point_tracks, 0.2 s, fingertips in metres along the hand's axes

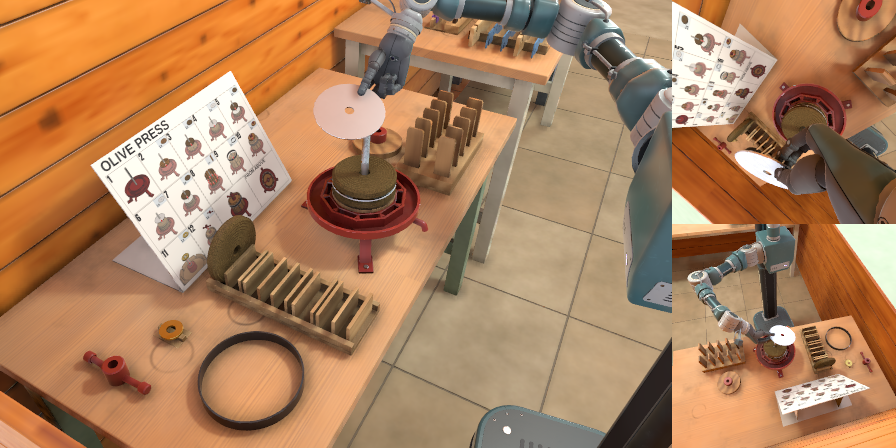R 51 -257 1068, -47 71 -53, -7 57 82, 0, tips 15 42 124, 24 54 125, 6 54 125, -10 43 56, -22 42 50. Base. Camera 838, 1 -75 -67
0: (387.0, 57.9, 1.131)
1: (361.7, 87.5, 1.060)
2: (360.6, 95.3, 1.076)
3 thumb: (0.015, 0.042, 0.124)
4 index: (0.024, 0.054, 0.125)
5 middle: (0.006, 0.054, 0.125)
6 ring: (-0.010, 0.043, 0.056)
7 little: (-0.022, 0.042, 0.050)
base: (0.000, 0.000, 0.000)

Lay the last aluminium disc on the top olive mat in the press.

0: (395.3, 63.3, 1.153)
1: (371.0, 87.2, 1.073)
2: (370.2, 95.7, 1.088)
3 thumb: (0.019, 0.066, 0.113)
4 index: (0.021, 0.042, 0.119)
5 middle: (0.005, 0.043, 0.119)
7 little: (-0.021, 0.041, 0.051)
